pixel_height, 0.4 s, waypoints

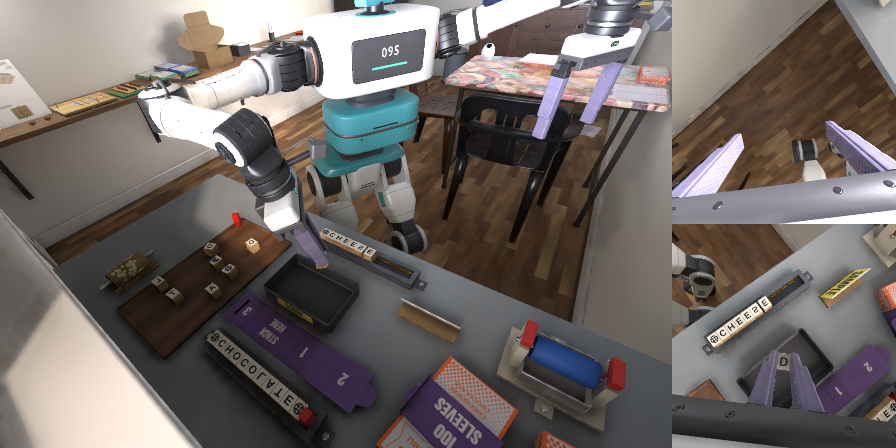R -62 420 398, 30 95 4, 14 0 -99, 19. L 460 298 619, 0 100 0, -92 0 -39, 128. Camera 526, -5 66 75, 100 8 0

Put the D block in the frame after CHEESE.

R374245081500424500492 L564123228
